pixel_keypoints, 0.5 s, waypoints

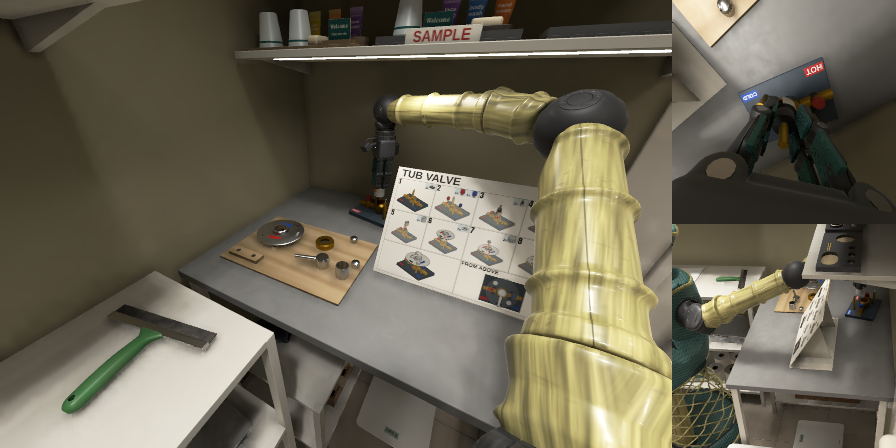R 158 -155 912, 0 86 51, -17 -50 85, 25. Base. Head -30 31. Camera 495, 0 -86 -52

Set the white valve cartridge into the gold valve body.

R548392539547442550544438525 B500500499
